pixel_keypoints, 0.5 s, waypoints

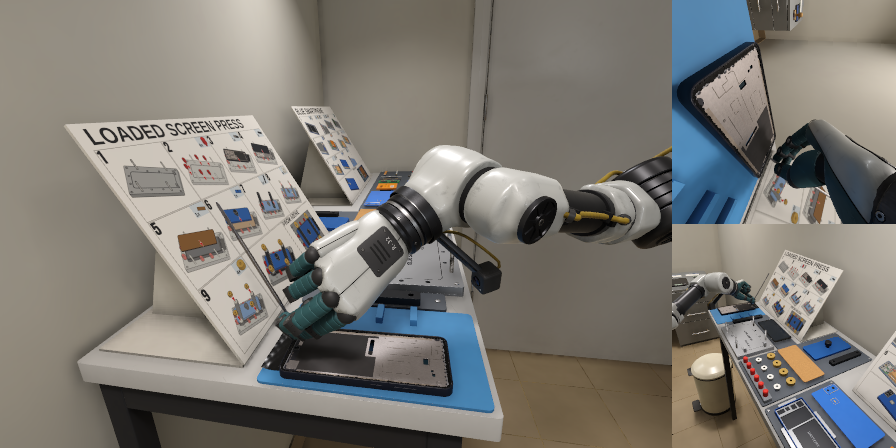R -43 101 367, -73 51 46, -34 31 -89, 0, tips 15 41 125, 24 53 126, 7 52 124, -10 43 56, -22 42 51. Base. Camera 240, -6 -95 -31

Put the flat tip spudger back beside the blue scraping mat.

R550542601461629516459645514t502515495i498493497m498491495r500500500l500500501
